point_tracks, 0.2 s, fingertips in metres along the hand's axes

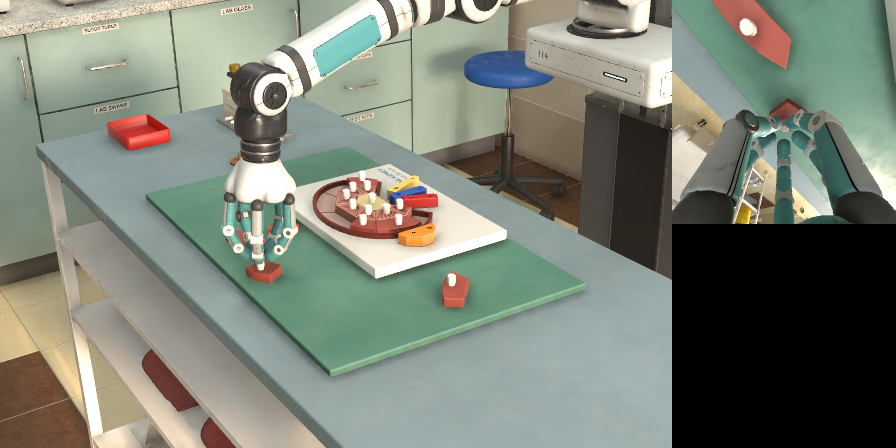R -117 40 1566, -3 93 37, 57 32 -76, 20, tips 0 -18 147, 17 -6 146, 10 15 147, -11 15 147, -17 -6 147. Base. Camera 1586, -4 -91 -42
0: (259.3, 174.9, 1.522)
1: (252.3, 244.5, 1.581)
2: (265.6, 253.3, 1.551)
3 thumb: (0.000, -0.018, 0.147)
4 index: (0.017, -0.006, 0.146)
5 middle: (0.010, 0.015, 0.147)
6 ring: (-0.011, 0.015, 0.147)
7 little: (-0.017, -0.006, 0.147)
base: (0.000, 0.000, 0.000)

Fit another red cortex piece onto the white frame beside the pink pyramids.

0: (259.9, 181.5, 1.526)
1: (254.5, 251.8, 1.581)
2: (264.5, 258.5, 1.558)
3 thumb: (0.000, -0.013, 0.147)
4 index: (0.014, -0.004, 0.146)
5 middle: (0.007, 0.010, 0.147)
6 ring: (-0.008, 0.010, 0.147)
7 little: (-0.013, -0.005, 0.147)
